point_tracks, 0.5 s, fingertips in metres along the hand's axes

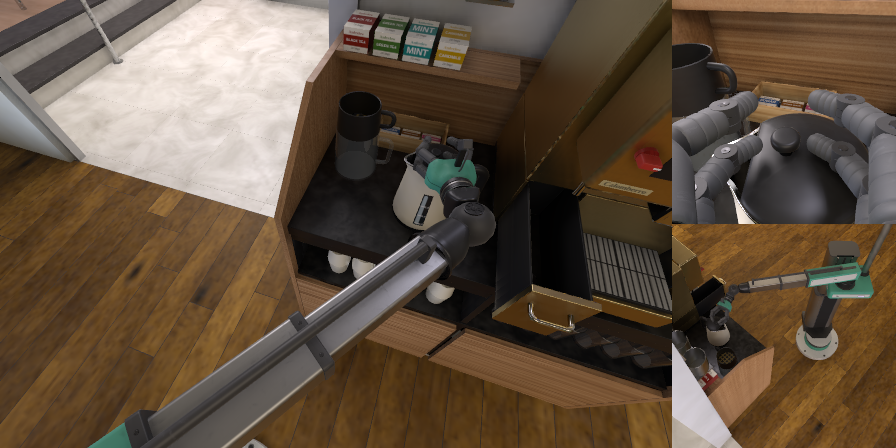R 230 -170 679, 2 -69 72, 100 2 0, 34, tips 18 -25 146, 18 25 147, -18 25 146, -18 -25 146. Camera 703, 1 -56 -83
0: (450.5, 179.0, 0.592)
1: (424.9, 147.5, 0.679)
2: (448.9, 148.1, 0.678)
3 thumb: (0.018, -0.025, 0.146)
4 index: (0.018, 0.025, 0.147)
5 middle: (-0.018, 0.025, 0.146)
6 ring: (-0.018, -0.025, 0.146)

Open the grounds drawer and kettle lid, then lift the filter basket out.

0: (449.4, 177.3, 0.598)
1: (425.7, 147.3, 0.686)
2: (445.9, 147.7, 0.686)
3 thumb: (0.018, -0.021, 0.146)
4 index: (0.018, 0.020, 0.147)
5 middle: (-0.018, 0.021, 0.146)
6 ring: (-0.018, -0.021, 0.146)
